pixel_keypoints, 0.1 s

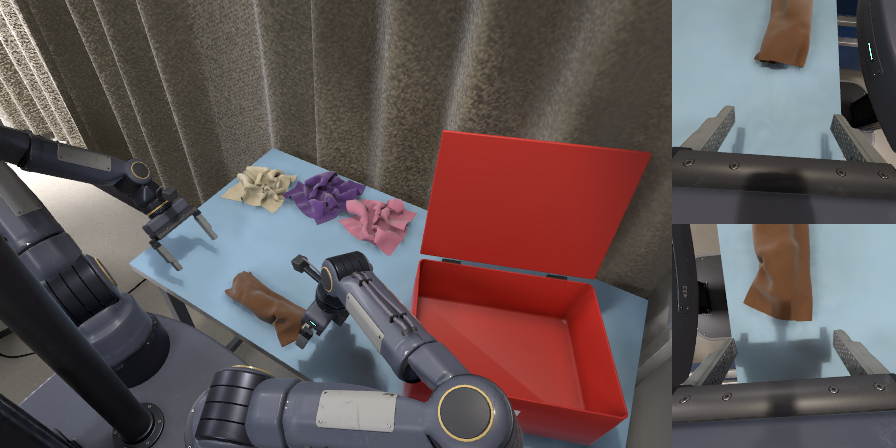R -39 206 903, -26 54 80, 54 -61 59, 108. L -347 64 1053, 56 78 29, -54 60 -59, 108. Base. Camera 868, 0 -70 -72

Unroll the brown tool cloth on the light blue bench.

R495607502463673504497613499 L328480496343562500378514499 B500500500
